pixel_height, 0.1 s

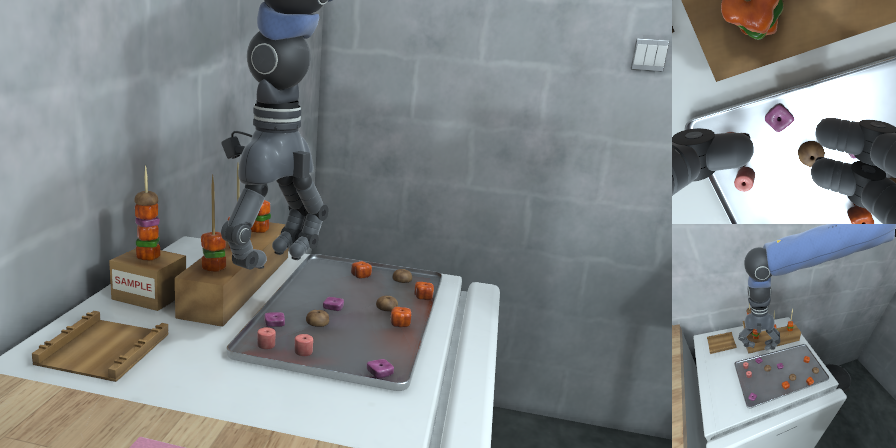R -65 325 838, 0 100 0, 58 -1 81, 40, tips 0 -32 159, 15 30 160, -15 30 160. Base. Camera 419, 2 31 95, 100 -6 0

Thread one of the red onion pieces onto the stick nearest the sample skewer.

R273287057499500500500t500500500i500500500m500500500 B500500500
